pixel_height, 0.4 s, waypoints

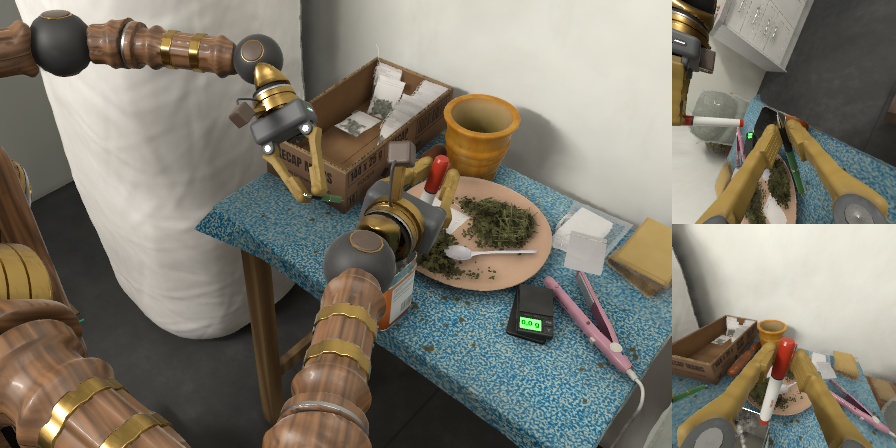R 125 510 621, 47 16 87, 85 16 -50, 19. L -32 596 694, 37 54 -75, -85 53 -4, 7. Camera 768, 0 69 72, 100 -1 0

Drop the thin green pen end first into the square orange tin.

R425183245507498497481 L327184202472473502493
